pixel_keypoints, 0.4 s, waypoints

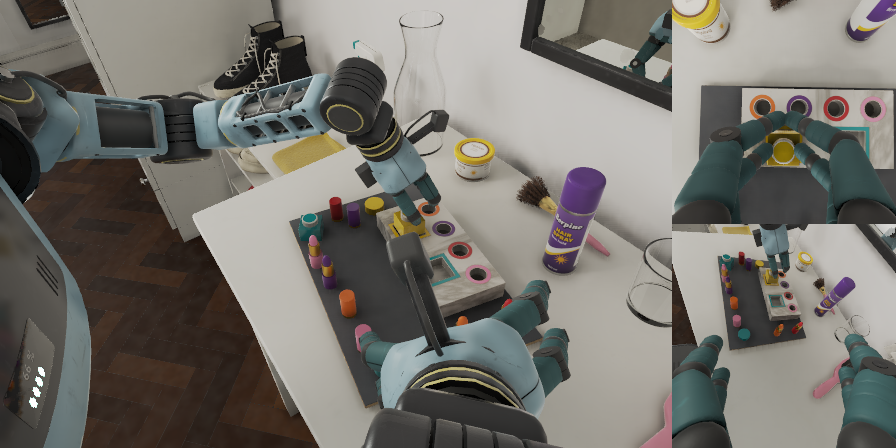R 92 88 360, 24 -4 97, 91 -34 -24, 112, tips 19 -66 131, 19 66 131, -19 66 131, -19 -66 131. L 124 -31 720, 47 53 70, 33 63 -70, 0, tips 19 8 130, 19 -6 130, -19 -18 131, -19 18 131. Camera 572, -10 -72 -69

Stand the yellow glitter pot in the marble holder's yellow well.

R623773500540710500710636500 L550402511t500498499i500503499m500506498r500494498
